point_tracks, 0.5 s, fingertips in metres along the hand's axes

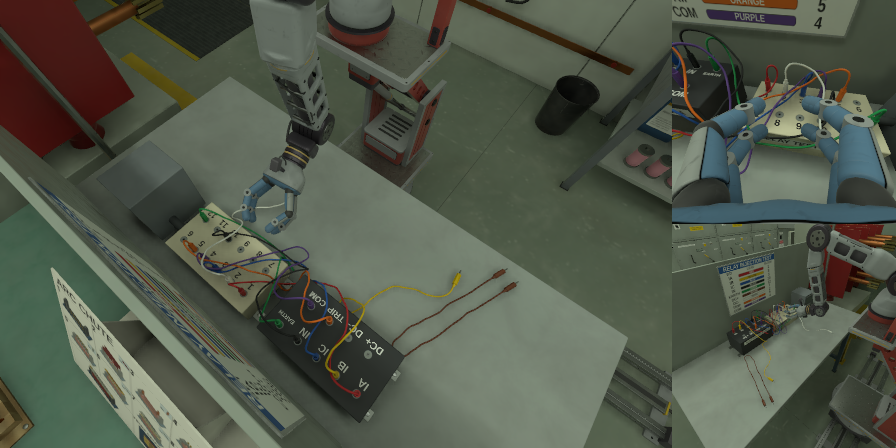R -168 -5 769, -47 88 -3, -88 -46 16, 40, tips 18 -28 146, 18 28 146, -18 29 146, -18 -28 147. Base. Camera 830, 1 -45 -89
0: (285.6, 174.0, 0.772)
1: (271.8, 226.8, 0.764)
2: (249.7, 214.8, 0.774)
3 thumb: (0.018, -0.028, 0.146)
4 index: (0.018, 0.028, 0.146)
5 middle: (-0.018, 0.029, 0.146)
6 ring: (-0.018, -0.028, 0.147)
base: (0.000, 0.000, 0.000)

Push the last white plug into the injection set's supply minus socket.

0: (283.0, 138.9, 0.754)
1: (280.0, 193.8, 0.787)
2: (258.6, 184.1, 0.800)
4 index: (0.018, 0.029, 0.146)
5 middle: (-0.018, 0.028, 0.146)
